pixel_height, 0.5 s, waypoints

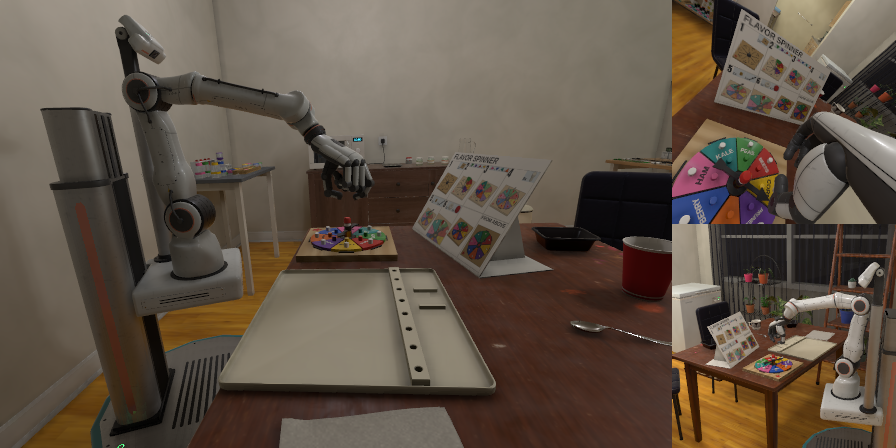R 25 183 920, 0 100 0, 93 0 -35, 16, tips 24 41 154, 24 93 157, 9 62 105, -14 57 94, -30 56 84. Base. Camera 336, -1 26 96, 100 4 0

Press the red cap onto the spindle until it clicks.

R347192188499500500501t500500500i500501500m500500500r500500500l501500500 B500500500
